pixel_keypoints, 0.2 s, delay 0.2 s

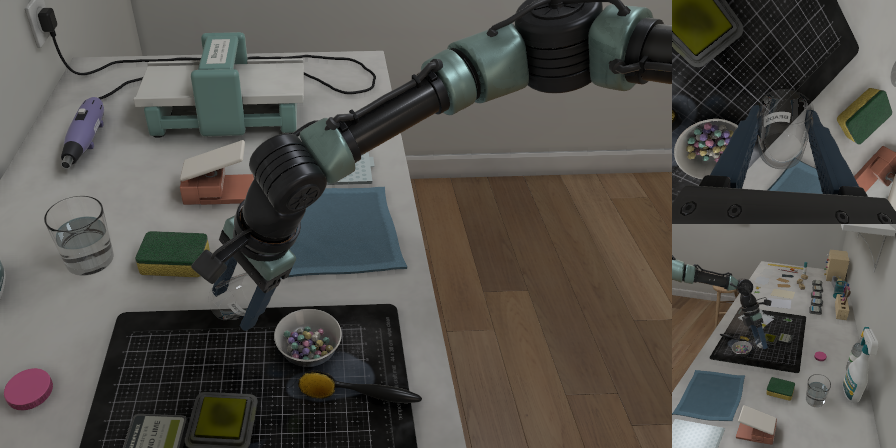R -126 99 803, -32 60 73, -65 -70 29, 47. Camera 676, -1 -76 -65

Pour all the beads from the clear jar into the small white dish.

R406532518378654488355595495
